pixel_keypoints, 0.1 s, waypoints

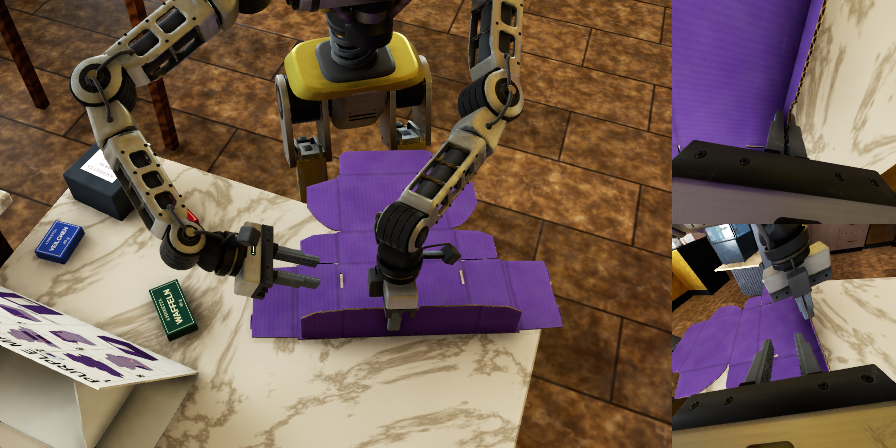R -40 77 1044, 91 22 36, 5 80 -60, 30. L 94 160 1068, -1 74 67, 5 67 -74, 3. Base. Camera 987, 2 -61 -80

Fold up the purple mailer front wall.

R426574542 L561567500556648502555636498 B500500500
